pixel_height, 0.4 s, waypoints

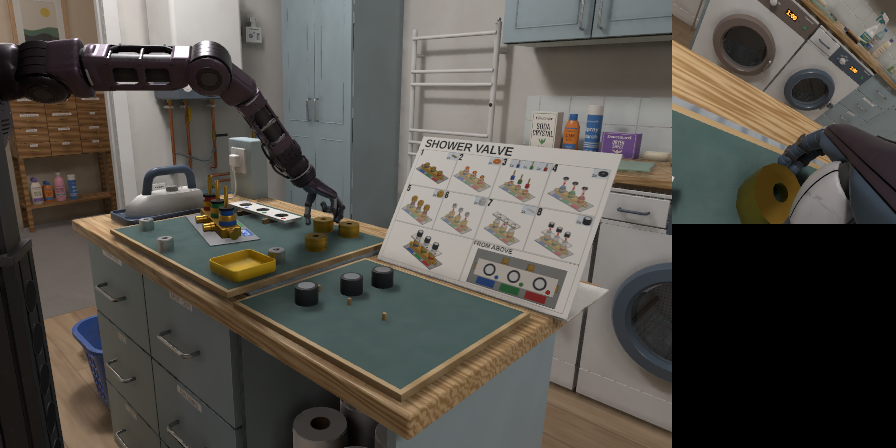R -33 331 1238, 0 100 0, 94 0 35, 62, tips 13 2 105, 20 76 106, 6 77 105, -8 34 55, -18 33 50. Base. Camera 372, 0 27 96, 100 0 0

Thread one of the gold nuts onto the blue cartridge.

R322219040500500500479t500511500i500490500m499488500r500500500l500500500 B500500500
